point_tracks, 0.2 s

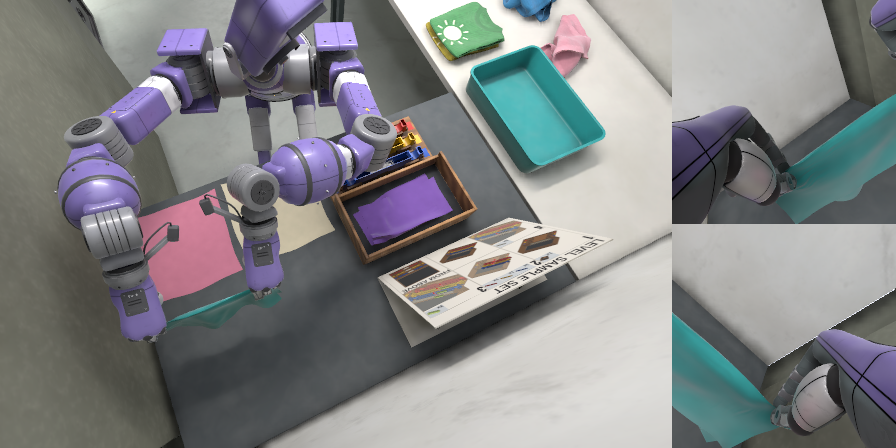R -334 195 667, -23 51 83, 37 83 -41, 0, tips 14 37 125, 17 50 125, 7 45 63, -10 43 55. L -153 122 709, -13 46 88, -24 -87 43, 0, tips 17 -46 122, 17 -60 124, 7 -45 63, -10 -43 56. Base. Camera 933, 4 -32 -95
0: (144.3, 306.4, 0.567)
1: (157.7, 321.1, 0.671)
2: (159.5, 331.1, 0.663)
3: (0.014, 0.037, 0.125)
4: (0.017, 0.050, 0.125)
5: (0.007, 0.045, 0.063)
6: (-0.010, 0.043, 0.055)
10: (255.1, 261.8, 0.604)
11: (258.2, 279.1, 0.713)
12: (259.7, 288.4, 0.705)
13: (0.017, -0.046, 0.122)
14: (0.017, -0.060, 0.124)
15: (0.007, -0.045, 0.063)
16: (-0.010, -0.043, 0.056)
base: (0.000, 0.000, 0.000)

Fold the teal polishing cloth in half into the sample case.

0: (145.8, 303.5, 0.565)
1: (158.7, 319.0, 0.669)
2: (160.5, 329.0, 0.661)
3: (0.018, 0.061, 0.115)
4: (0.022, 0.027, 0.113)
6: (-0.010, 0.043, 0.056)
10: (256.5, 259.3, 0.603)
11: (259.3, 277.2, 0.712)
12: (260.7, 286.5, 0.704)
13: (0.019, -0.069, 0.110)
14: (0.020, -0.035, 0.113)
base: (-0.035, 0.014, 0.065)
